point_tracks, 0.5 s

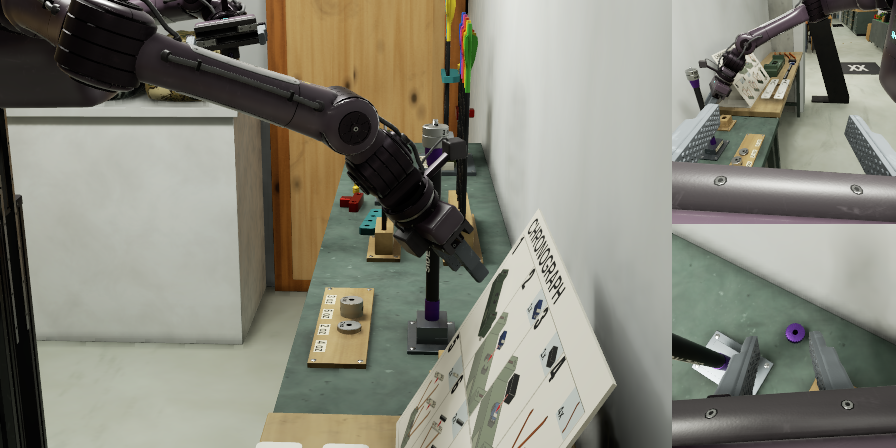R 173 56 1323, 58 63 53, 50 24 -83, 43. L -187 -309 1702, 10 36 -93, -98 17 -4, 110. Base. Camera 583, -1 -96 -29
0: (416.9, 207.7, 1.260)
1: (451.1, 258.4, 1.349)
2: (479.6, 271.6, 1.297)
10: (226.1, 30.0, 1.814)
11: (188.3, 48.6, 1.700)
12: (263.5, 36.3, 1.705)
base: (0.000, 0.000, 0.000)

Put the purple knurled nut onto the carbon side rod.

0: (455.5, 262.8, 1.284)
1: (480.5, 309.8, 1.376)
2: (511.2, 323.5, 1.329)
10: (226.0, 30.0, 1.814)
11: (188.2, 48.6, 1.700)
12: (263.3, 36.3, 1.705)
